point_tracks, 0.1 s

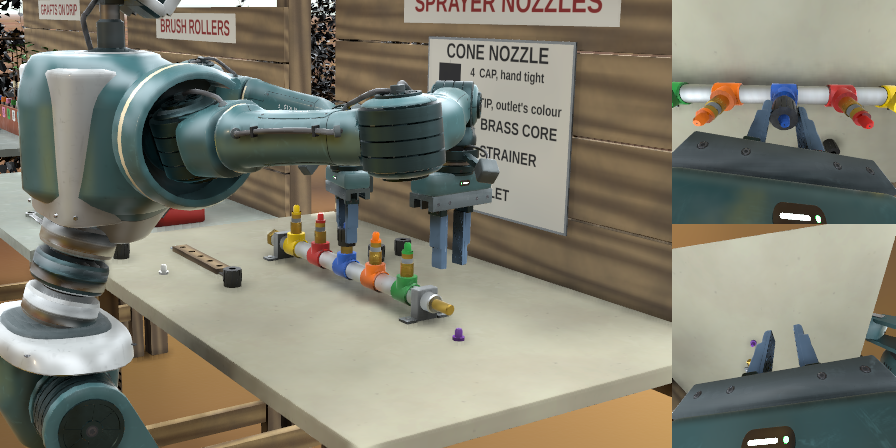R 155 45 1350, 0 98 22, -79 13 -60, 28. L 20 18 1813, 0 98 21, -33 -20 92, 33. Base. Camera 499, 0 -98 -21
0: (451.1, 169.5, 1.324)
1: (460.9, 253.6, 1.364)
2: (435.7, 258.9, 1.335)
10: (346.4, 168.3, 1.787)
11: (341.2, 230.0, 1.837)
12: (351.1, 236.0, 1.788)
base: (0.000, 0.000, 0.000)

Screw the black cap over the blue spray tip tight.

0: (451.1, 169.4, 1.324)
1: (460.9, 253.6, 1.364)
2: (435.7, 258.8, 1.336)
10: (346.2, 168.3, 1.787)
11: (344.2, 231.8, 1.822)
12: (347.7, 234.1, 1.803)
